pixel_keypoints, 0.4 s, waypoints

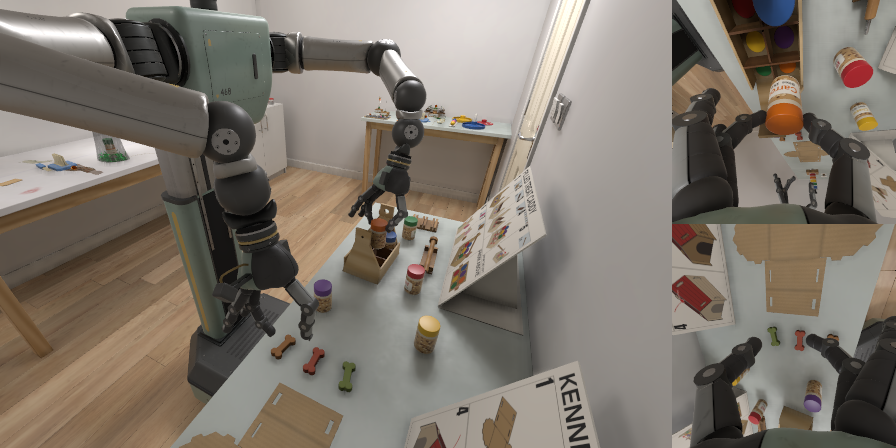R -80 168 484, 22 94 27, -90 8 43, 52, tips 0 -36 145, 23 103 129, 0 34 146, -23 103 129. L 116 -5 791, -25 93 27, 73 36 -58, 38, tips 0 30 145, 23 -77 145, 0 -26 146, -23 -78 145. Base. Camera 566, 2 -86 -51

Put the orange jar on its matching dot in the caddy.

R429553500470656498431652502t500500500i500500500m500500500r500500500 L553454508547523515534513504t500492498i500499500m500512497r500500500
